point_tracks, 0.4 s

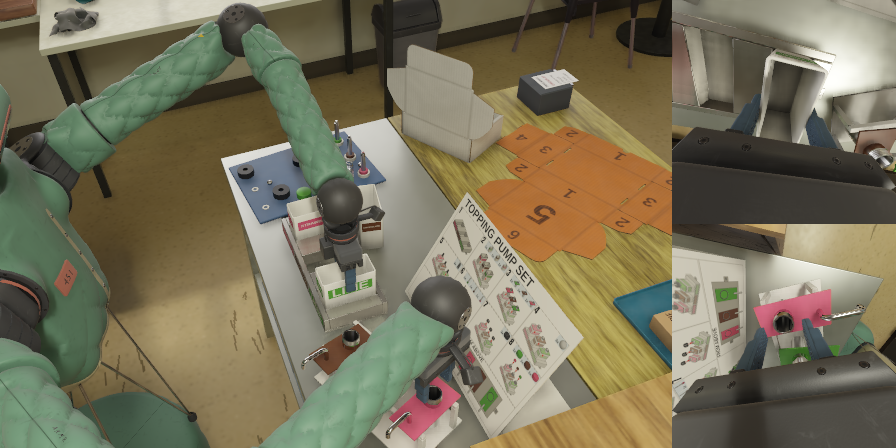R 167 272 1075, 6 73 68, -74 49 -46, 49. L 20 109 1343, 6 73 68, 32 63 -71, 57. Camera 1082, -6 -73 -68
0: (437.0, 340.4, 0.993)
1: (446.8, 371.0, 1.091)
2: (419.6, 395.7, 1.059)
10: (341.2, 233.6, 1.261)
11: (350.3, 287.0, 1.315)
12: (338.4, 262.0, 1.370)

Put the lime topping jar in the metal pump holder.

0: (436.9, 340.4, 0.993)
1: (446.7, 371.0, 1.091)
2: (419.5, 395.7, 1.059)
10: (341.0, 234.2, 1.262)
11: (351.3, 290.0, 1.311)
12: (337.1, 260.1, 1.376)
